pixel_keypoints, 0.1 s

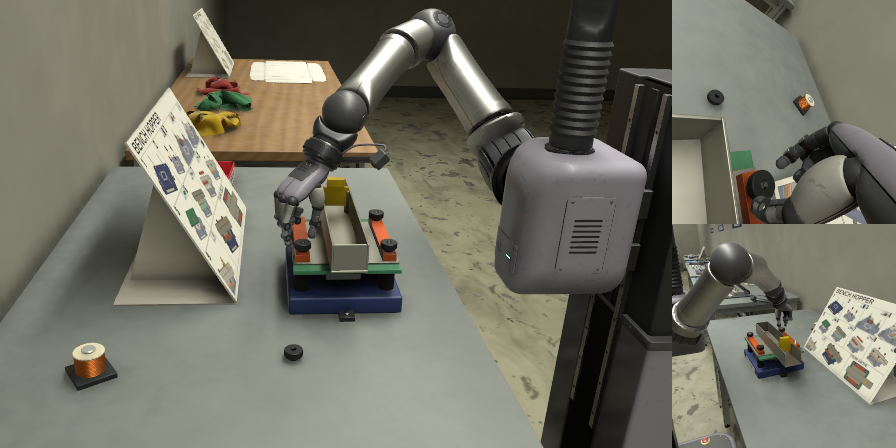R -55 18 1005, -3 92 39, -73 24 -64, 20, tips 13 17 104, 13 62 105, 5 36 62, -8 34 55. Base. Camera 522, 4 -92 -38

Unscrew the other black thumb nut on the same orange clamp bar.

R465404501476514491450516510t500500500i501499500m500500500r500500500 B500500500
